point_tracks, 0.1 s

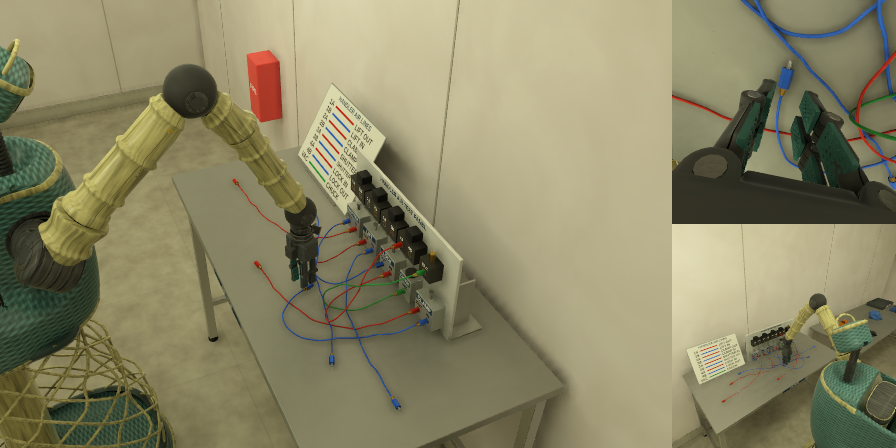R -93 150 1934, 1 79 61, 65 46 -60, 29. Base. Camera 1368, 0 -79 -61
0: (301.1, 242.9, 1.860)
1: (297.4, 271.0, 1.948)
2: (308.0, 279.5, 1.919)
base: (0.000, 0.000, 0.000)

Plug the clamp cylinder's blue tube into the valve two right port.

0: (300.4, 244.1, 1.865)
1: (296.7, 271.9, 1.953)
2: (307.2, 280.5, 1.924)
